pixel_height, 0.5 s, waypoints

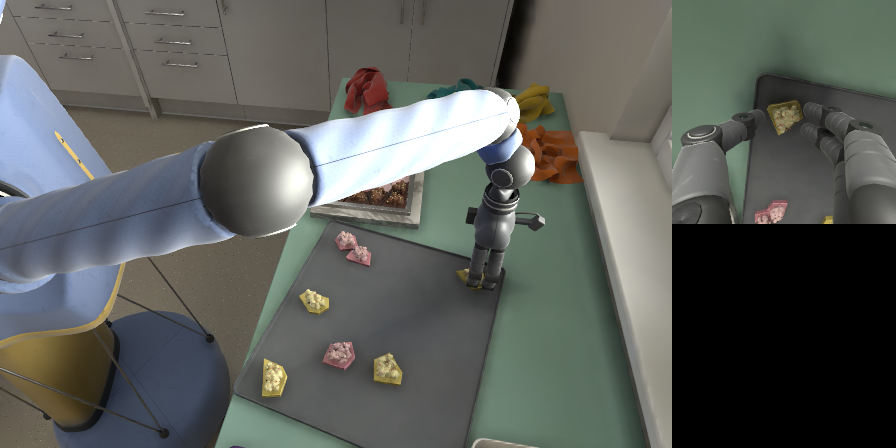R 272 785 614, 1 100 0, -26 0 -97, 49, tips 0 -37 177, 15 34 178, -15 35 178. Base. Camera 835, -2 73 69, 100 3 0

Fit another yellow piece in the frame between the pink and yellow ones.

R479269036501501500469t500514500i500488500m500487500 B500500500
